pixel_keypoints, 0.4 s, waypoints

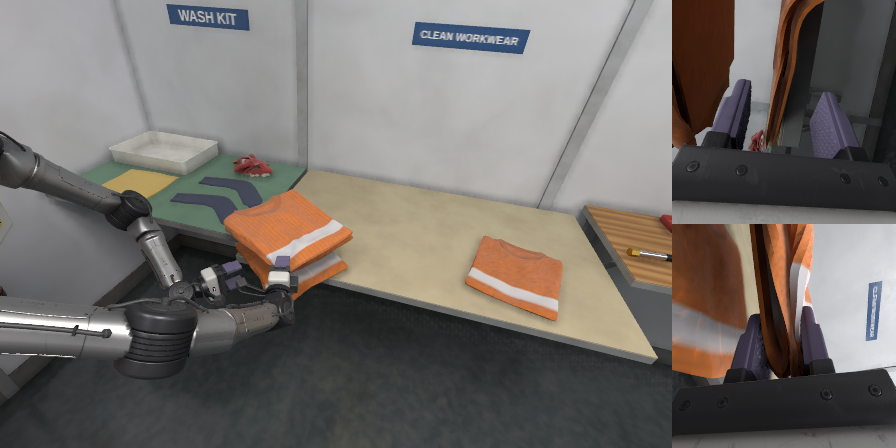R -151 116 934, -1 -61 79, 5 -79 -61, 27. L -319 160 1054, 80 -31 52, -5 82 57, 55. Base. Camera 1555, 5 -82 -57

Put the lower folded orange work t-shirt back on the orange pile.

R442609501447562491446555508 L386581536422572533420547534
